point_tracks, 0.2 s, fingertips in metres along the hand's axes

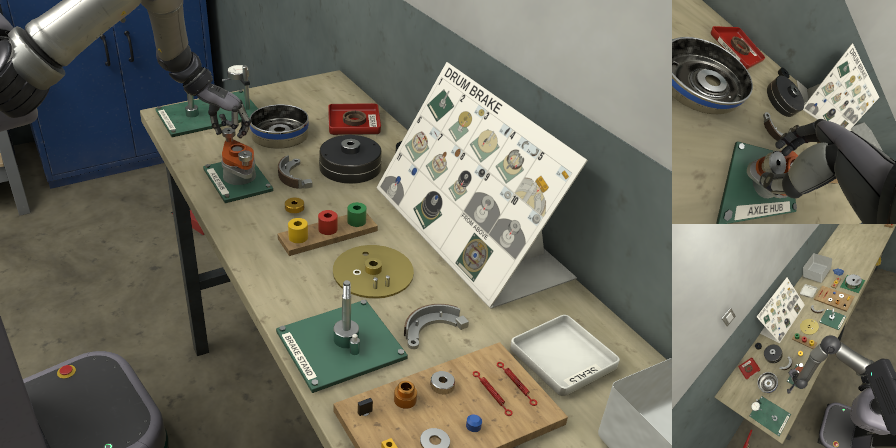R -230 -203 1643, 1 81 59, 99 7 -11, 35, tips 13 15 104, 20 63 106, 5 63 106, -8 33 55. Base. Camera 898, 0 -81 -59
0: (223.6, 78.5, 1.572)
1: (216.4, 128.8, 1.646)
2: (241.3, 130.3, 1.640)
3 thumb: (0.013, 0.015, 0.104)
4 index: (0.020, 0.063, 0.106)
5 middle: (0.005, 0.063, 0.106)
6 ring: (-0.008, 0.033, 0.055)
base: (0.000, 0.000, 0.000)

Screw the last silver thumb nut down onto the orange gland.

0: (223.1, 78.5, 1.572)
1: (216.2, 132.8, 1.631)
2: (239.2, 126.2, 1.655)
5 middle: (0.005, 0.064, 0.106)
